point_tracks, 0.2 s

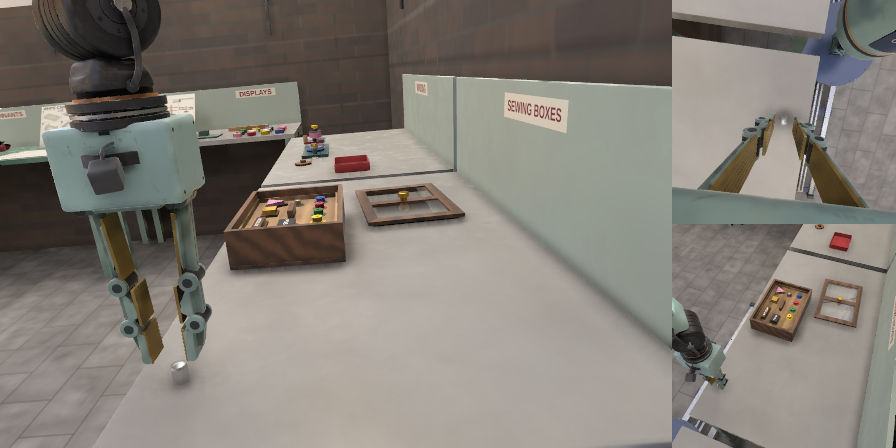R -187 127 527, 9 95 31, -100 8 4, 37. Base. Camera 328, -9 -95 -31
0: (147.5, 236.1, 0.489)
1: (194.6, 333.5, 0.526)
2: (145.4, 337.0, 0.528)
base: (0.000, 0.000, 0.000)

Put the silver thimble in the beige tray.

0: (148.4, 237.6, 0.490)
1: (195.3, 334.8, 0.526)
2: (146.1, 338.3, 0.528)
